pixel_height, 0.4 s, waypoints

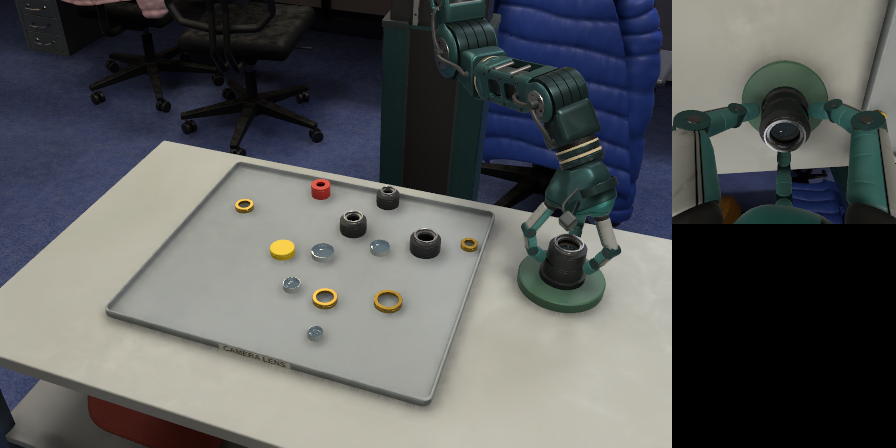R 337 692 841, 0 100 0, -54 1 84, 65, tips 0 -40 148, 35 20 149, -36 21 147. Base. Camera 755, -1 60 80, 100 1 0

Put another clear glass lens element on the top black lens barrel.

R557231100500500500484t500505493i492495488m509495489 B500500500
